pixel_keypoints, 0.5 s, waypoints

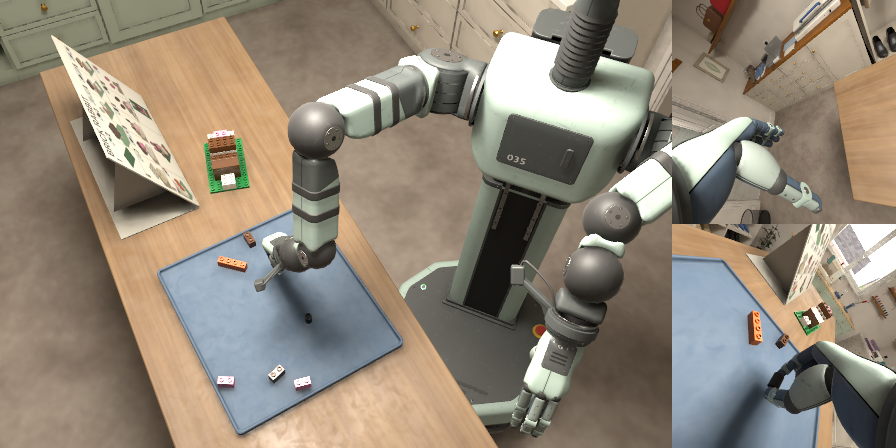R -128 89 1434, 0 56 83, -48 -72 50, 8, tips 13 24 104, 13 53 105, 6 38 53, -8 36 47. L 266 232 927, 0 57 82, 41 -75 52, 81, tips 13 10 103, 18 -89 104, 3 -89 105, -11 -90 102. Base. Camera 1280, 0 -58 -82

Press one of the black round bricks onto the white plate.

R439529515446579515441569512t501513496i502487496m500500501r500500500 L713694500 B500500500
